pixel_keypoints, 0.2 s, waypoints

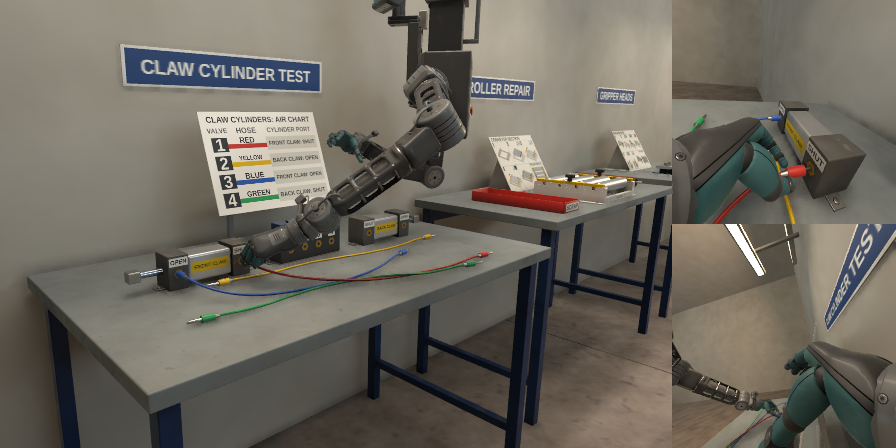R 43 -251 1742, 11 60 -80, -71 -51 -48, 96, tips 15 -12 123, 21 106 124, 4 106 125, -13 107 122. L -212 96 1286, -48 62 62, 75 -7 66, 8, tips 16 -32 124, 15 -64 125, 7 -46 63, -10 -43 56. Base. Camera 413, 1 -98 -21

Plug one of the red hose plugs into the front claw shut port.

R507364500t500500500i500500500m500500500r500500500 L436513497420556494413557498t500500500i500502500m500500500r500501500 B500500500
